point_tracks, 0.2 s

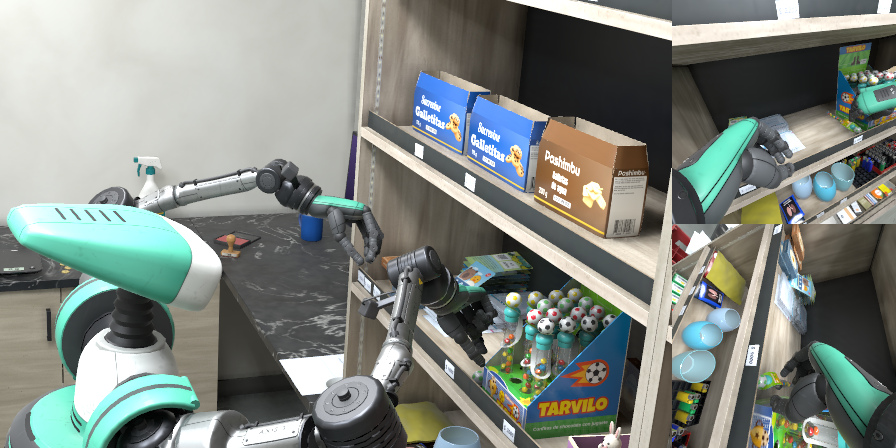R 228 203 1683, 54 83 14, 20 -29 93, 18, tips 15 24 124, 15 70 125, 6 43 74, -10 40 66, -22 40 59. L 51 58 1895, 33 93 -19, -94 31 -13, 5, tips 15 -37 125, 21 -57 125, 4 -57 125, -13 -57 122, -28 -60 109. Base. Camera 745, 5 -95 -30
0: (439.4, 289.0, 1.666)
1: (478.0, 356.3, 1.666)
2: (479.8, 346.6, 1.701)
3: (0.015, 0.024, 0.124)
4: (0.015, 0.070, 0.125)
5: (0.006, 0.043, 0.074)
6: (-0.010, 0.040, 0.066)
7: (-0.022, 0.040, 0.059)
10: (341.4, 193.4, 1.918)
11: (356.9, 257.5, 1.893)
12: (370.2, 253.1, 1.897)
13: (0.015, -0.037, 0.125)
14: (0.021, -0.057, 0.125)
15: (0.004, -0.057, 0.125)
16: (-0.013, -0.057, 0.122)
17: (-0.028, -0.060, 0.109)
base: (0.000, 0.000, 0.000)

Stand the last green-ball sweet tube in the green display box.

0: (443.7, 290.5, 1.680)
1: (478.1, 360.1, 1.672)
2: (483.4, 351.0, 1.706)
10: (341.4, 193.3, 1.918)
11: (356.8, 257.5, 1.893)
12: (370.2, 253.1, 1.897)
13: (0.015, -0.037, 0.124)
17: (-0.028, -0.059, 0.109)
